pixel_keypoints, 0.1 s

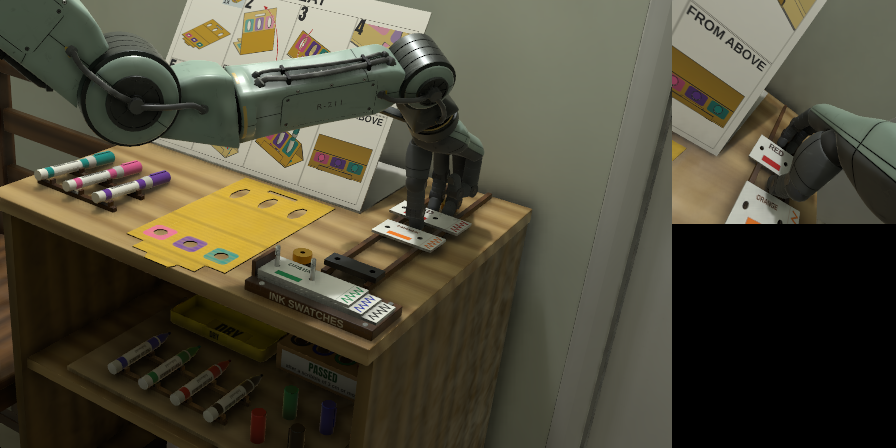R 131 -17 1271, -8 90 43, 56 -31 76, 50, tips 20 22 149, 31 90 150, 8 90 150, -14 49 80. Camera 537, 9 -90 -43

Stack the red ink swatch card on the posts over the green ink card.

R603361500579493499605470502t500501500i500499500m500501500r500500499
